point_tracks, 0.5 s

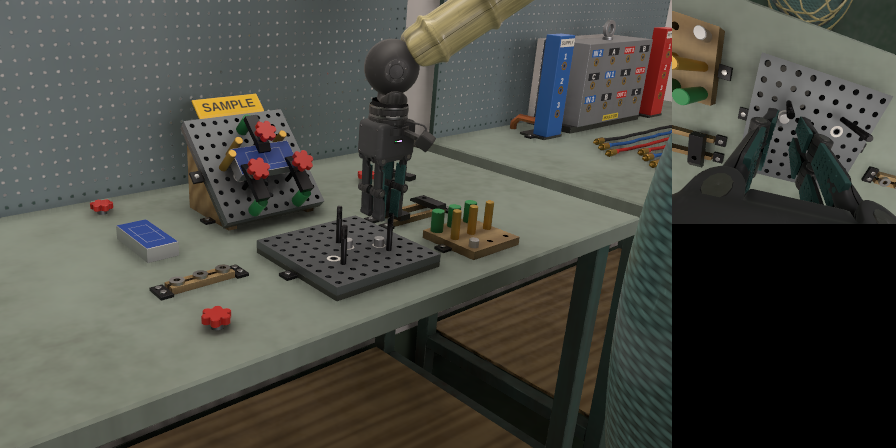R 78 -33 1179, -4 93 37, -78 20 -59, 26. Base. Camera 489, 3 -93 -36
0: (385.8, 134.8, 1.135)
1: (390.7, 201.3, 1.193)
2: (370.6, 206.3, 1.166)
base: (0.000, 0.000, 0.000)

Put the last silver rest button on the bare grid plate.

0: (433.8, 116.6, 1.136)
1: (436.4, 183.9, 1.195)
2: (417.5, 188.5, 1.167)
